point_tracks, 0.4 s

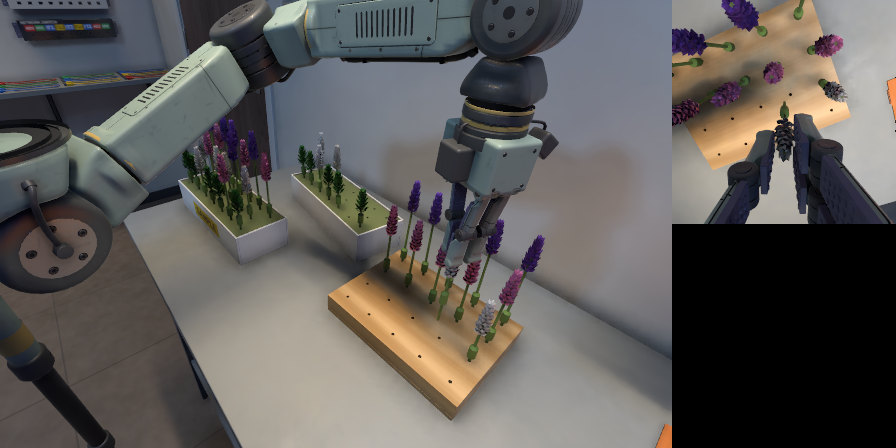R 151 27 420, -2 83 56, 31 54 -78, 14. Base. Camera 461, 2 -82 -56
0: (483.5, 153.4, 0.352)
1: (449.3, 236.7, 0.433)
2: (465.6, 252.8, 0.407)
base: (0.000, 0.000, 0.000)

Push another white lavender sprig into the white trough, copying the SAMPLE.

0: (428.5, 95.0, 0.381)
1: (406.6, 183.5, 0.462)
2: (417.2, 194.6, 0.437)
